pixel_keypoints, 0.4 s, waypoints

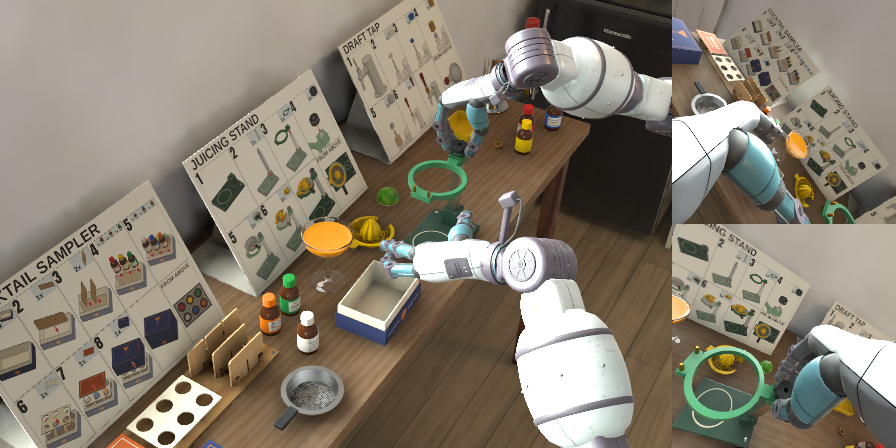R 246 -158 1705, 0 78 63, -75 -42 52, 25, tips 21 34 153, 34 79 154, 9 81 154. L 154 18 1448, -12 -31 94, 92 -39 -1, 119, tips 21 13 152, 30 -130 154, 6 -130 154. Base. Camera 1163, 0 -78 -63

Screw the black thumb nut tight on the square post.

R626302500634383504610378497t500497500i500504500m500504500 L606552500627491500552538500t500500500 B500500500
